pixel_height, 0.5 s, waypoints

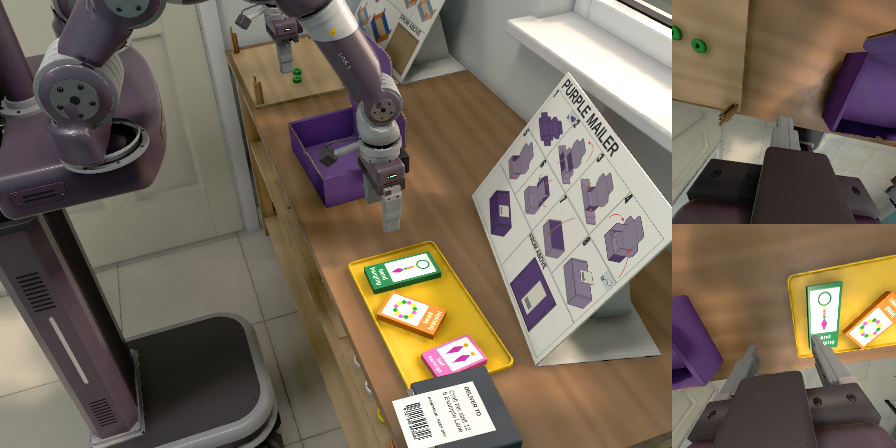R 35 695 845, 1 100 1, 32 1 -95, 74. L -158 641 1319, 0 100 0, 36 0 -93, 0. Base. Camera 793, -4 65 76, 100 7 0

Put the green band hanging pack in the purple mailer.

R394244080499503500500 L285065152500500501500 B500500500
